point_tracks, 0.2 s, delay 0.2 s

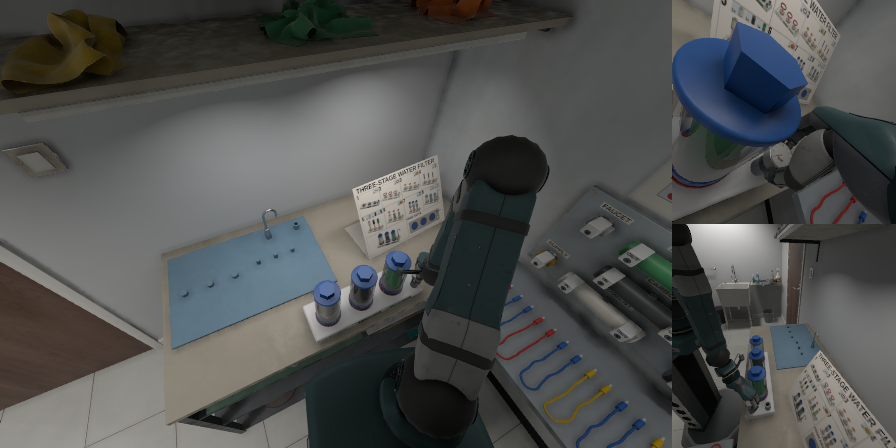R 283 174 899, 0 66 76, 36 -70 61, 35, tips 15 21 124, 24 71 125, 6 71 125. Base. Head -10 49. Camera 893, 0 -66 -75
0: (426.6, 253.9, 0.808)
1: (416.1, 280.4, 0.882)
2: (418.7, 267.3, 0.915)
3: (0.015, 0.021, 0.124)
4: (0.024, 0.071, 0.125)
5: (0.006, 0.071, 0.125)
base: (0.000, 0.000, 0.000)
head: (-0.175, 0.854)

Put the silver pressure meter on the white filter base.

0: (425.3, 256.6, 0.819)
1: (415.4, 280.7, 0.898)
2: (417.4, 271.2, 0.922)
3: (0.017, 0.039, 0.120)
4: (0.023, 0.061, 0.123)
5: (0.006, 0.062, 0.122)
